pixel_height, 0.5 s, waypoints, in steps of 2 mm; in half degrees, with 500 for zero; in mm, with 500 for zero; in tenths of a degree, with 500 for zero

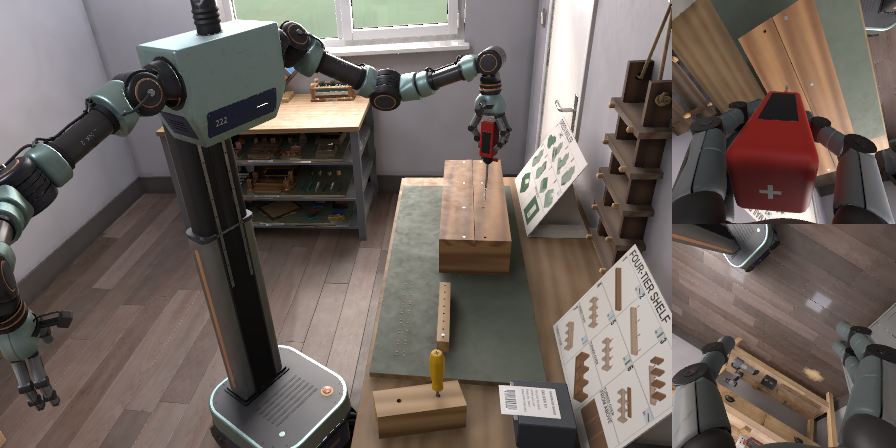R -565 624 656, -10 96 26, 32 28 -91, 112, tips 0 -65 146, 12 65 147, -12 64 147. L 384 618 1431, 0 100 -8, -76 5 65, 35, tips 0 25 144, 12 -28 147, -12 -27 146. Base. Camera 1784, -5 51 86, 100 10 0

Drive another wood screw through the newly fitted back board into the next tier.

R045366580t500499500i500500500m500500500 L487147569503501498485t500468485i500529490m500529489 B500500500
